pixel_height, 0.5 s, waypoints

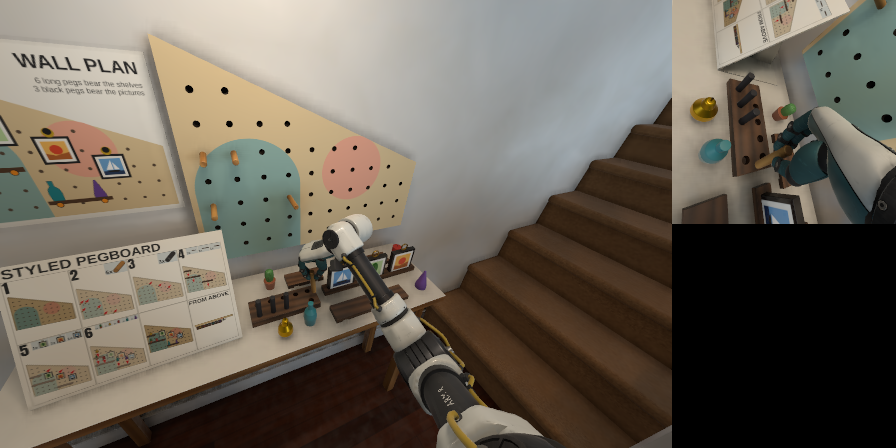R -30 522 549, 2 99 15, -97 -1 24, 6, tips 16 36 123, 23 57 125, 6 56 125, -10 40 59, -21 40 53. Base. Head -40 26. Camera 647, 4 52 85, 100 -8 0

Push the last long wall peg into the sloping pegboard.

R316265137548465489494t501517494i498491497m499491496r500501498l500501498 B500500500
